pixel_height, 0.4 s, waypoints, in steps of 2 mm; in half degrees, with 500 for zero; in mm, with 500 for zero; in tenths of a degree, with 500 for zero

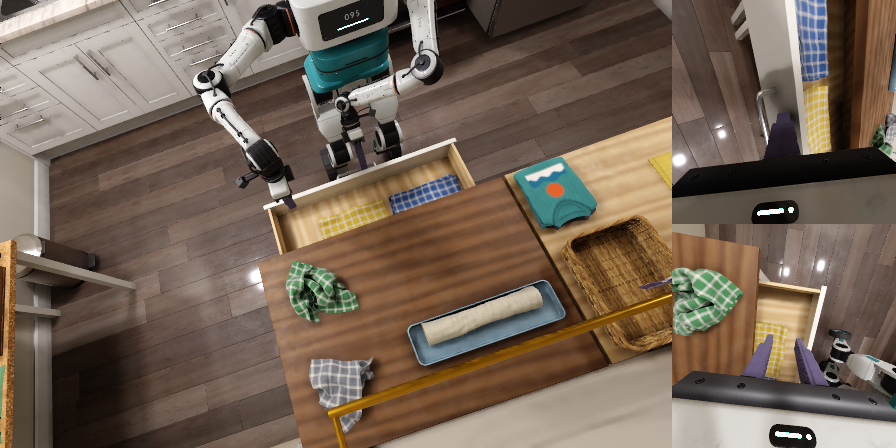R -285 991 457, 0 100 0, -31 0 95, 40. L -62 1229 674, 20 75 -63, 23 -66 -72, 0. Base. Camera 1976, -13 93 34, 99 14 0

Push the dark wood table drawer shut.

R289198492500500500500 L365170373498500499501 B516500500
